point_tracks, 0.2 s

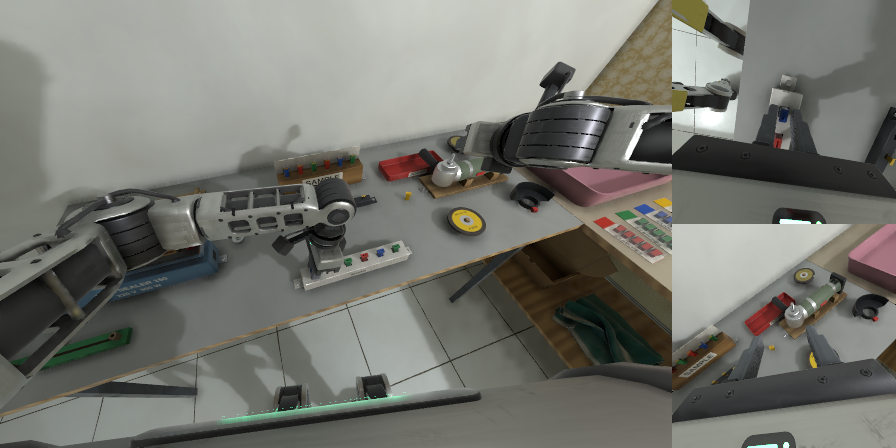R 282 -153 442, 18 -28 94, 97 18 -14, 60. L -50 103 510, -23 66 72, -30 -75 59, 20. Base. Head -6 52. Camera 517, 0 -62 -79
0: (512.1, 141.2, 0.329)
1: (456.9, 142.7, 0.447)
2: (499.7, 148.0, 0.436)
10: (323.0, 235.4, 0.424)
11: (311.1, 260.7, 0.522)
12: (315.3, 275.8, 0.498)
base: (0.000, 0.000, 0.000)
head: (-0.104, 0.908)

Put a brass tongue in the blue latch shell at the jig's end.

0: (512.0, 141.2, 0.329)
1: (456.8, 142.7, 0.448)
2: (499.6, 148.1, 0.437)
10: (322.9, 233.7, 0.418)
11: (310.8, 259.3, 0.516)
12: (315.1, 274.5, 0.493)
